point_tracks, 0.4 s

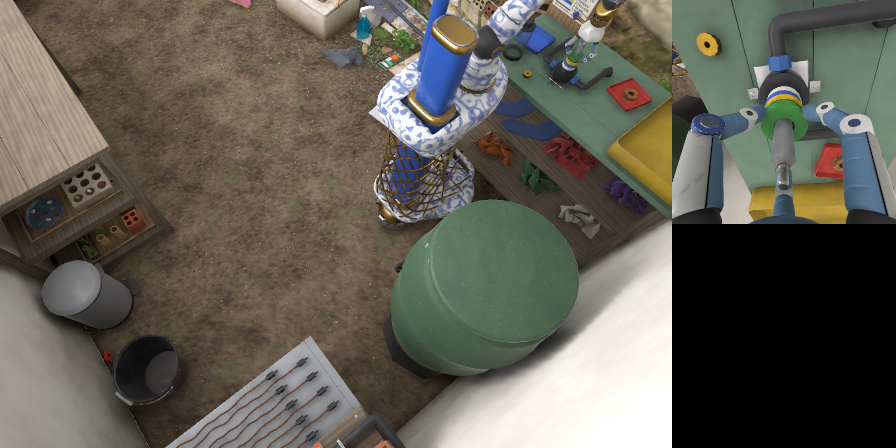R 957 -676 1704, -1 41 91, 100 -1 1, 46, tips 0 -30 146, 27 16 146, -27 16 146. Base. Camera 2206, 1 -40 -91
0: (592.6, 28.0, 1.594)
1: (567.6, 52.9, 1.703)
2: (584.1, 52.9, 1.704)
3: (0.000, -0.030, 0.146)
4: (0.027, 0.016, 0.146)
5: (-0.027, 0.016, 0.146)
base: (0.000, 0.000, 0.000)

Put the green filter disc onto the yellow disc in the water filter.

0: (592.0, 28.8, 1.597)
1: (569.0, 53.7, 1.707)
2: (581.7, 53.5, 1.707)
3: (0.000, -0.014, 0.140)
4: (0.006, 0.004, 0.137)
5: (-0.006, 0.004, 0.137)
